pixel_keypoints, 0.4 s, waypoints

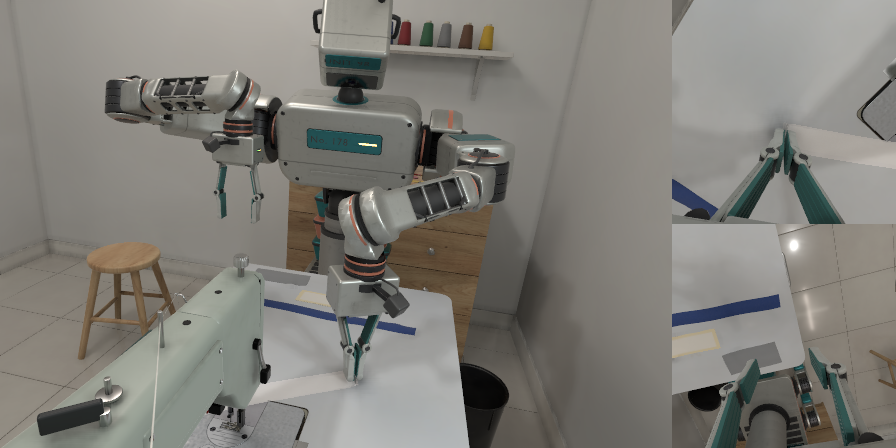R -226 -27 958, -7 94 32, -97 -14 20, 71. L 29 241 689, -8 95 32, -95 2 -30, 1. Camera 1226, 7 -94 -32

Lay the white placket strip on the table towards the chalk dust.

R402404500420484500385476500 L521465503500566502509567498
